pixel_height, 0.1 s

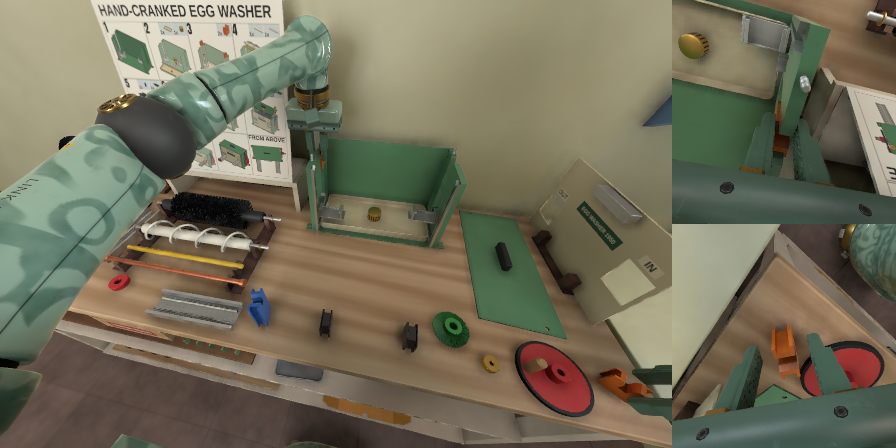R 469 419 61, -13 98 16, -76 0 -65, 45. L -43 268 511, 2 99 13, -98 0 18, 18. Base. Head 11 45. Camera 458, 0 71 71, 100 0 0

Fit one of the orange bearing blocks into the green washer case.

R645390038500500500500 L318163161500500500482 B500500500
